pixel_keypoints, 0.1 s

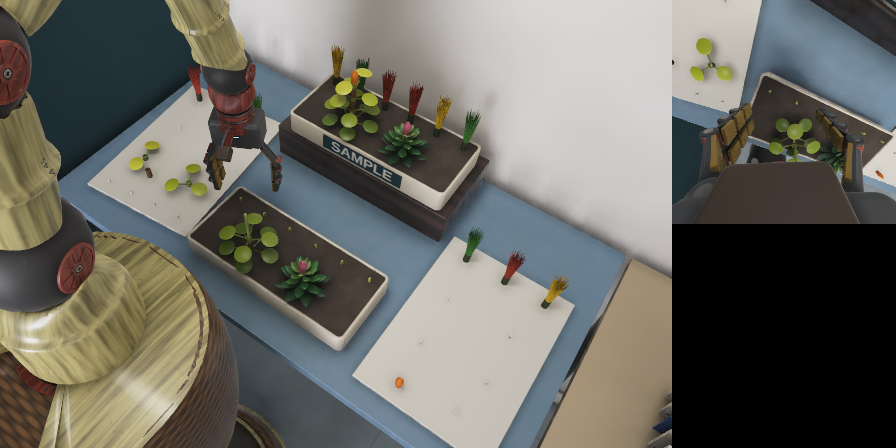R -175 -85 1154, -1 58 81, 99 12 -7, 100. Base. Camera 1053, 3 -58 -82

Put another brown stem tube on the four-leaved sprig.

R405339528392399525432407527 B500500500
